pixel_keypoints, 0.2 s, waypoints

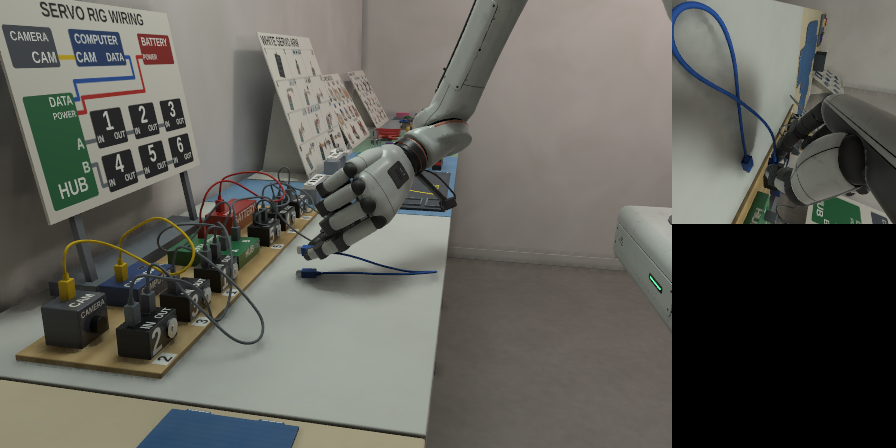R -34 26 925, -84 50 21, -8 28 -96, 0, tips 31 60 174, 32 89 180, 8 53 98, -14 52 85, -30 52 79. Base. Camera 344, 1 -96 -28

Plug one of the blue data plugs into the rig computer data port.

R541477514478530508476536508t500509497i500495499r500499501l501500500
